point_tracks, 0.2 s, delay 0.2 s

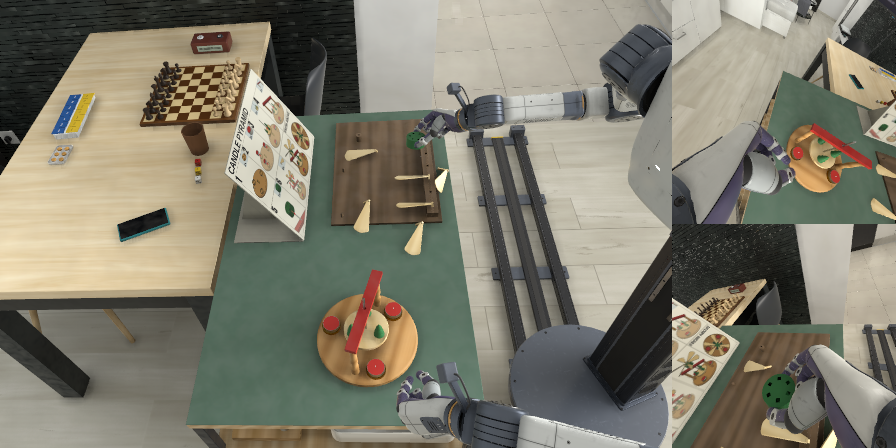R 223 -236 1412, -71 55 44, 0 -62 78, 30, tips 15 15 124, 15 75 125, 6 45 63, -10 43 56, -22 42 51. L 141 277 917, 5 -27 96, 83 -53 -19, 0, tips 15 -37 124, 16 -57 126, 6 -44 74, -10 -40 66, -22 -39 59. Base. Camera 1084, -9 -64 -77
0: (451.8, 107.9, 1.359)
1: (417.6, 141.2, 1.392)
2: (415.3, 132.1, 1.431)
3: (0.015, 0.015, 0.124)
4: (0.015, 0.075, 0.125)
5: (0.006, 0.045, 0.063)
6: (-0.010, 0.043, 0.056)
7: (-0.022, 0.042, 0.051)
10: (422.0, 421.8, 0.801)
11: (419.2, 376.1, 0.915)
12: (409.6, 381.4, 0.919)
13: (0.015, -0.037, 0.124)
14: (0.016, -0.057, 0.126)
15: (0.006, -0.044, 0.074)
16: (-0.010, -0.040, 0.066)
17: (-0.022, -0.039, 0.059)
base: (0.000, 0.000, 0.000)

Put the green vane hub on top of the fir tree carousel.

0: (439.9, 120.4, 1.290)
1: (410.6, 160.1, 1.315)
2: (405.0, 153.2, 1.341)
3: (0.016, 0.029, 0.122)
4: (0.017, 0.060, 0.122)
7: (-0.021, 0.041, 0.052)
10: (421.9, 421.8, 0.802)
11: (419.2, 376.2, 0.915)
12: (409.5, 381.5, 0.919)
15: (0.006, -0.043, 0.073)
16: (-0.010, -0.040, 0.065)
17: (-0.021, -0.039, 0.059)
